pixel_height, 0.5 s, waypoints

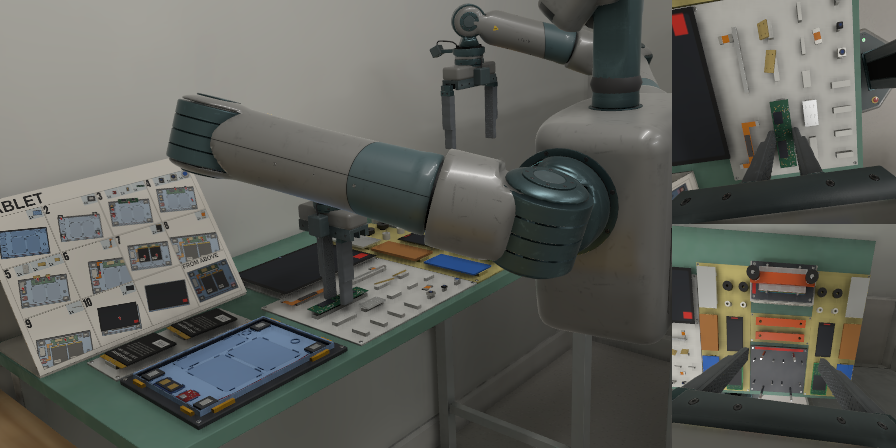R 281 347 1714, 0 100 0, 76 0 65, 128. L -37 528 1286, 0 100 0, 71 0 -71, 31. Base. Camera 548, -2 29 96, 100 8 0

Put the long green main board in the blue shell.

R470137201500500500500 L297293048503500503489 B500500500
